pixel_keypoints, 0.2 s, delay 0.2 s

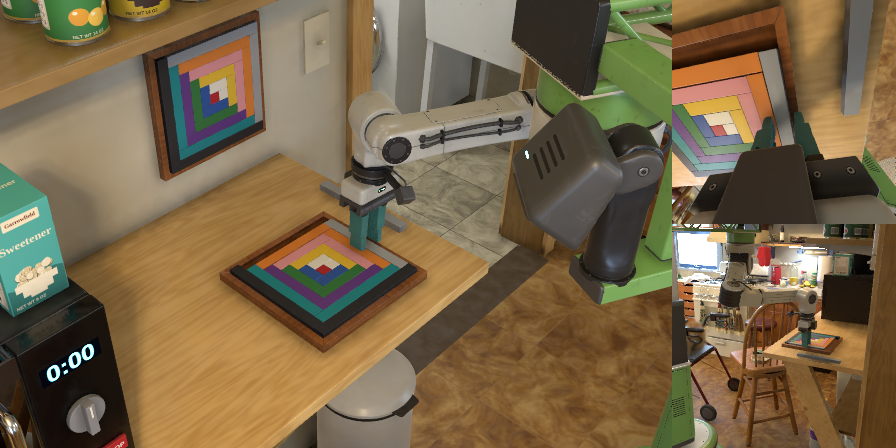R 51 22 1462, -5 83 56, 70 -37 62, 29. Base. Camera 1921, 0 -80 -60

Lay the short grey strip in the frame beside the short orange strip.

R533404501518504501539486503 B500500500
